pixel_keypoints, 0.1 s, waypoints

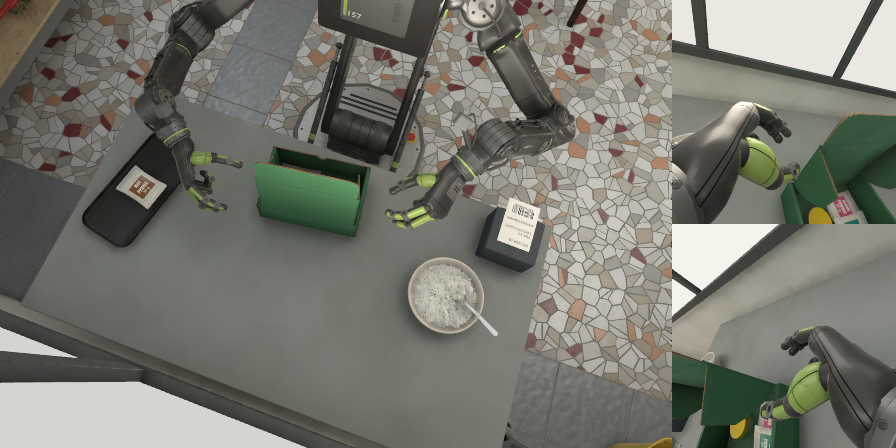R -233 -84 1052, 89 33 30, -33 94 -7, 83, tips 15 -2 125, 24 96 125, 6 96 125, -10 40 66, -21 39 59. L 116 -43 960, -83 14 54, 13 -90 42, 36, tips 15 -21 124, 24 -73 125, 6 -73 125, -10 -40 66, -21 -39 59. Base. Camera 1134, 4 -31 -95

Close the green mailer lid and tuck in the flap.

R338416505401408498385479507t500499500i500501500m500501500r500499500l499500500 L609435466553443473551473475t500497500i500503500m500502500r500500500l501500500 B500499500
